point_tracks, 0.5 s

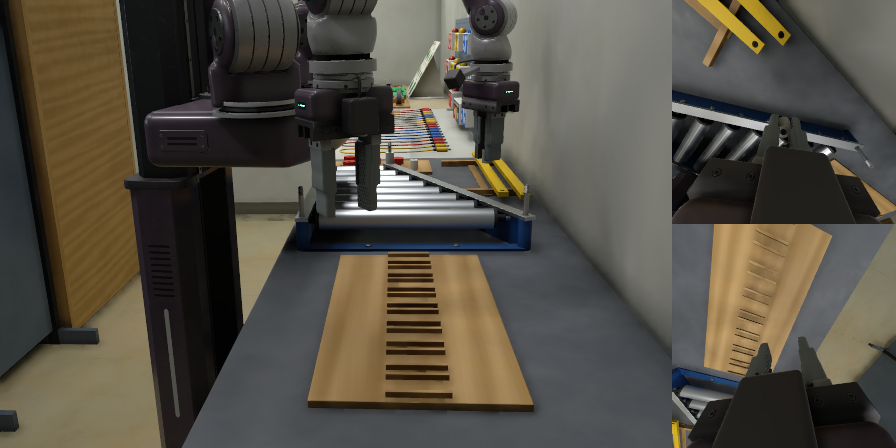R 12 -25 717, 3 96 28, -89 15 -42, 40. L 263 -125 1136, 3 95 30, 43 26 -86, 16. Base. Camera 325, -3 -96 -28
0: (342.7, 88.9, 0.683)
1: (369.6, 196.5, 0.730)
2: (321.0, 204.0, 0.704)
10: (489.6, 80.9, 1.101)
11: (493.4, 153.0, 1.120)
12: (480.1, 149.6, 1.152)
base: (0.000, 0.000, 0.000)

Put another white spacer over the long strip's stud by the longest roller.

0: (342.6, 89.1, 0.683)
1: (369.7, 196.6, 0.730)
2: (321.1, 204.2, 0.704)
10: (518.6, 74.6, 0.980)
11: (519.0, 154.8, 1.005)
12: (510.2, 152.7, 1.023)
